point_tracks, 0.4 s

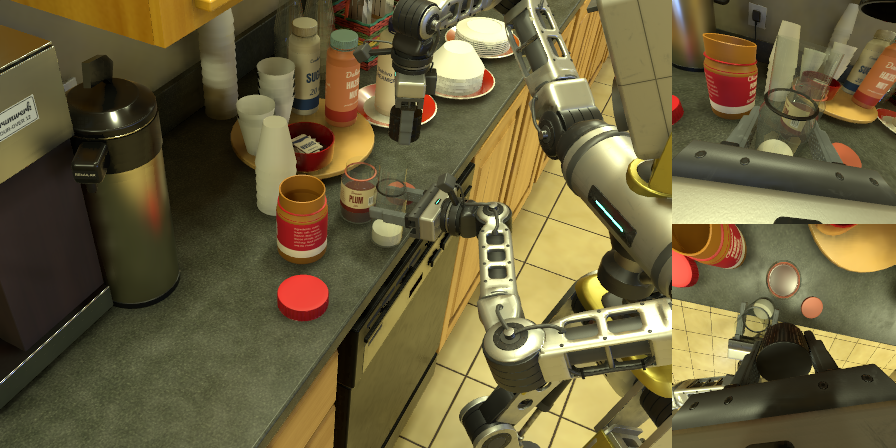R 122 -171 1321, -3 76 65, 5 -65 76, 55. L 90 -40 1370, -87 -19 45, 48 -56 68, 61. Camera 934, 3 -76 -64
0: (409.8, 66.2, 1.243)
1: (403.8, 138.5, 1.292)
2: (402.8, 115.4, 1.349)
10: (444.7, 213.3, 1.316)
11: (393.1, 189.6, 1.398)
12: (374.0, 213.3, 1.342)

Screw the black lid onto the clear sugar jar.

0: (401.0, 87.0, 1.212)
1: (396.8, 158.8, 1.264)
2: (392.6, 137.7, 1.314)
10: (444.6, 213.8, 1.316)
11: (391.9, 191.5, 1.395)
12: (375.2, 212.3, 1.346)
